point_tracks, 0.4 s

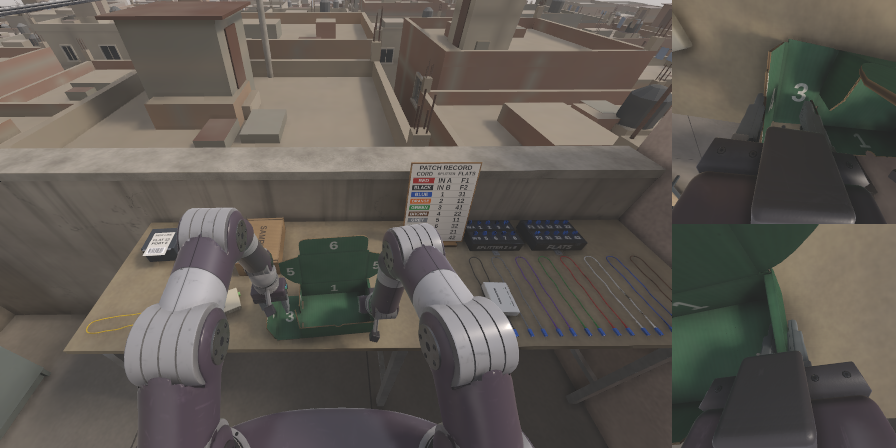R 111 259 916, -4 23 97, 100 -6 6, 14. L -183 261 858, 7 73 68, 99 -11 2, 51. Base. Camera 844, 0 -72 -69
0: (375.2, 302.8, 0.799)
1: (363.5, 301.5, 0.915)
2: (373.5, 300.8, 0.917)
10: (266.9, 284.9, 0.777)
11: (287.5, 305.8, 0.859)
12: (264.7, 308.5, 0.858)
base: (0.000, 0.000, 0.000)

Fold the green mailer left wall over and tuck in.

0: (375.3, 305.7, 0.807)
1: (364.2, 302.9, 0.923)
2: (372.8, 302.2, 0.925)
10: (257.6, 284.8, 0.773)
11: (280.3, 305.4, 0.855)
12: (257.8, 308.5, 0.855)
